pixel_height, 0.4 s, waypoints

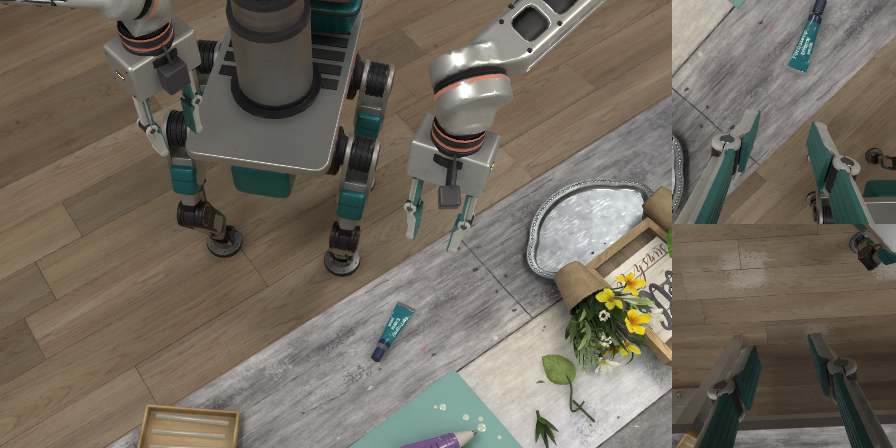R -230 839 679, 0 100 0, 73 0 69, 46. L 129 896 547, -6 99 -13, -92 0 38, 46. Camera 1042, -1 85 53, 100 1 0

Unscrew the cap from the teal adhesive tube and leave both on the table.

R175129204500621500500 L397300097490512504500
